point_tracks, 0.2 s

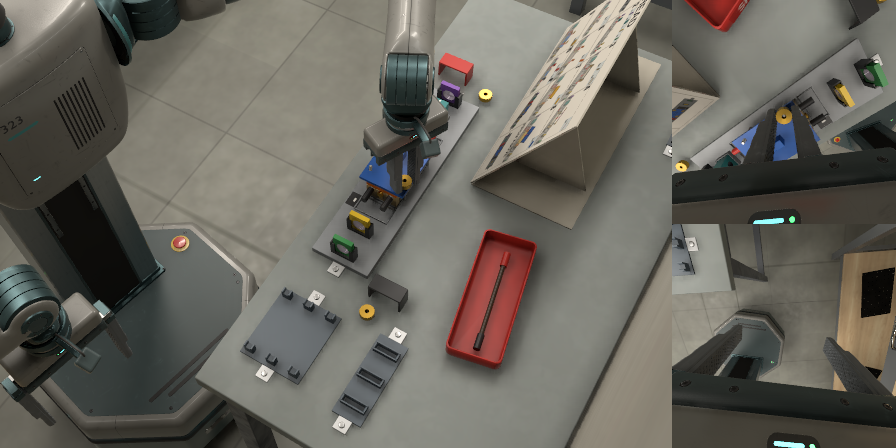R -357 225 1258, 5 51 86, -69 63 -34, 128. L 116 -74 1493, 5 51 86, -86 46 -22, 24. Base. Camera 2198, -5 -51 -86
0: (57.7, 347.6, 1.156)
1: (124.7, 345.3, 1.284)
2: (42.7, 417.5, 1.233)
10: (404.7, 136.6, 1.390)
11: (392.8, 184.8, 1.488)
12: (414.5, 173.2, 1.497)
base: (0.000, 0.000, 0.000)

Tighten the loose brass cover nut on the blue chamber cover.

0: (57.7, 347.7, 1.155)
1: (124.7, 345.3, 1.283)
2: (42.7, 417.6, 1.233)
10: (404.9, 136.2, 1.390)
11: (394.8, 181.2, 1.491)
12: (412.7, 176.2, 1.495)
